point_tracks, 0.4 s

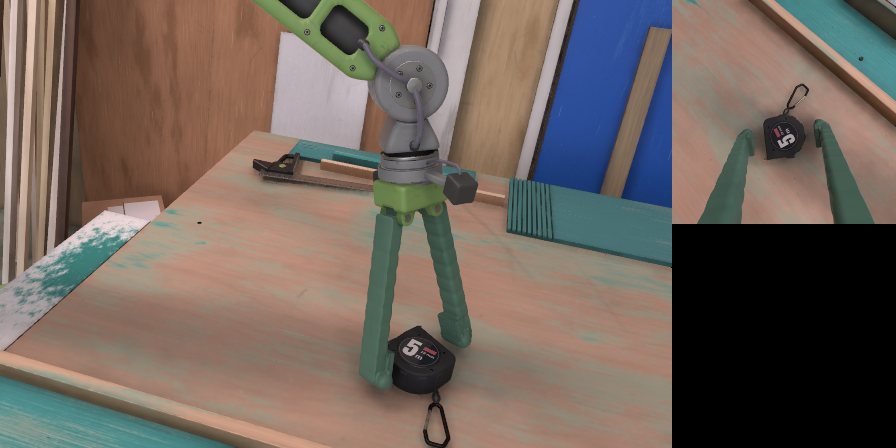R 99 154 703, 8 95 31, -80 25 -54, 111. Camera 518, 9 -85 -51
0: (412.9, 258.3, 0.667)
1: (454.4, 331.5, 0.739)
2: (375.6, 371.0, 0.668)

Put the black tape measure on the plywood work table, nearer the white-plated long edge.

0: (412.8, 260.0, 0.667)
1: (438.9, 340.2, 0.726)
2: (392.3, 363.6, 0.684)
